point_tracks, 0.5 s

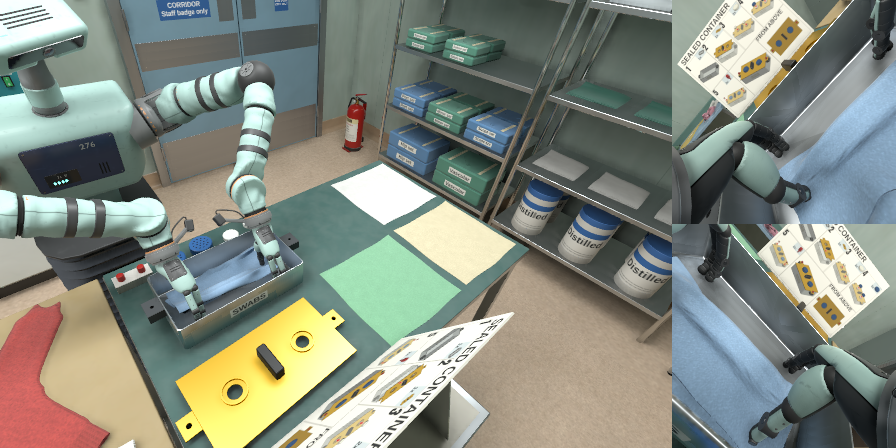R -317 172 782, -6 76 65, 65 52 -55, 81, tips 12 -7 104, 17 86 105, 4 86 105. L -163 111 867, -6 77 64, -65 -51 56, 50, tips 13 -8 105, 18 -70 105, 3 -71 105. Base. Camera 1517, 6 -76 -65
0: (178.4, 263.6, 0.704)
1: (181.4, 286.8, 0.810)
2: (200.9, 316.2, 0.754)
3: (0.012, -0.007, 0.104)
4: (0.017, 0.086, 0.105)
5: (0.004, 0.086, 0.105)
10: (264.8, 231.3, 0.790)
11: (260.5, 260.1, 0.886)
12: (276.2, 276.9, 0.847)
13: (0.013, -0.008, 0.105)
14: (0.018, -0.070, 0.105)
15: (0.003, -0.071, 0.105)
base: (0.000, 0.000, 0.000)

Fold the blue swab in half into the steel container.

0: (173.6, 250.1, 0.681)
1: (177.6, 276.3, 0.786)
2: (197.3, 305.4, 0.730)
3: (0.012, -0.009, 0.105)
4: (0.017, 0.087, 0.105)
5: (0.004, 0.087, 0.105)
10: (263.5, 217.9, 0.767)
11: (259.3, 249.1, 0.863)
12: (275.5, 265.8, 0.824)
13: (0.013, -0.008, 0.104)
14: (0.018, -0.070, 0.106)
15: (0.003, -0.071, 0.106)
